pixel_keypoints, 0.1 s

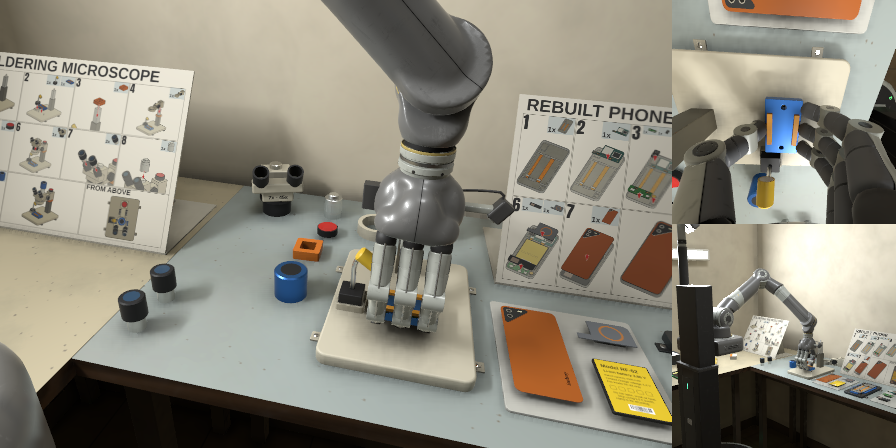R 87 95 579, -6 88 46, -20 44 -87, 42, tips 0 -35 175, 30 30 178, 0 30 178, -30 30 178. Base. Camera 407, 5 -88 -47

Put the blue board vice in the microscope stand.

R578485502566594492564626514t500523493i500489497m500487497r500488497 B500500500
